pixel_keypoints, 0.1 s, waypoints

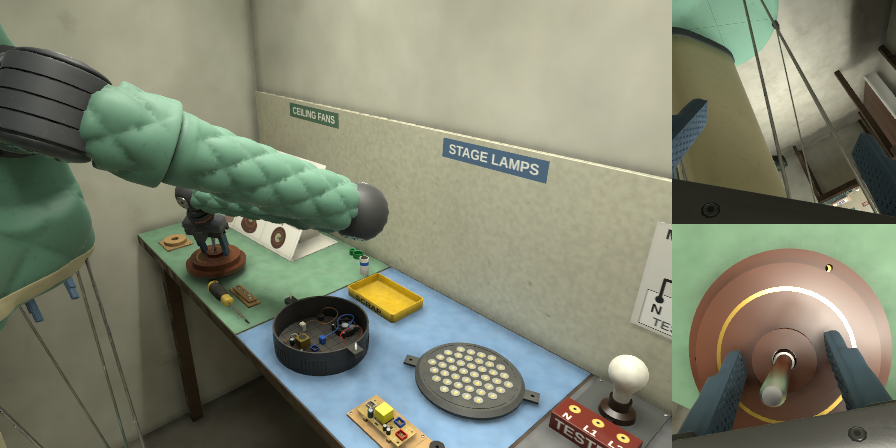R -345 73 1369, 11 73 67, 96 9 -25, 60. L -730 214 1249, 50 86 -13, 85 -52 -13, 110. Base. Camera 679, -2 -91 -41

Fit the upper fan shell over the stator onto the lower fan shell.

R367491500367534500392539500 L202561500 B500500500
